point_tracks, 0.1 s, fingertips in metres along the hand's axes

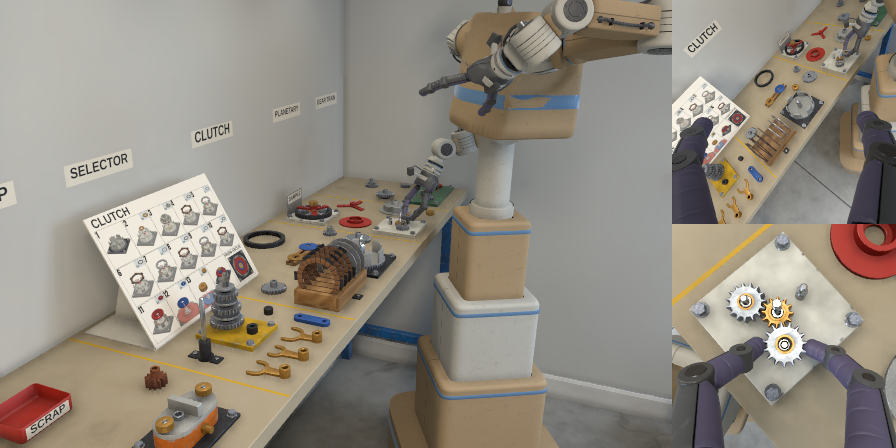R 239 -32 1974, -45 89 11, -39 -30 87, 33, tips 0 -24 146, 0 25 146. L 249 -257 1275, -44 27 86, 90 20 39, 126, tips 0 75 146, 0 -74 147. Base. Camera 1511, 0 -95 -32
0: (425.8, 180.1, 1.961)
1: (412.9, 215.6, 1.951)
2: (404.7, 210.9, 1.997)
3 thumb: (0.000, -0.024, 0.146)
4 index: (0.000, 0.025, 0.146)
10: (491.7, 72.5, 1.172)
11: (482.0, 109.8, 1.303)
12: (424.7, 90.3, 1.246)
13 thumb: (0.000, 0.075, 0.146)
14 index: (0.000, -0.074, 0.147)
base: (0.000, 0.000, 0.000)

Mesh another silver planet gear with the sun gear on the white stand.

0: (425.8, 181.5, 1.963)
1: (411.7, 216.3, 1.959)
2: (405.8, 212.9, 1.992)
3 thumb: (0.000, -0.008, 0.140)
4 index: (0.000, 0.001, 0.138)
10: (491.6, 72.4, 1.172)
11: (481.9, 109.7, 1.304)
12: (424.7, 90.3, 1.246)
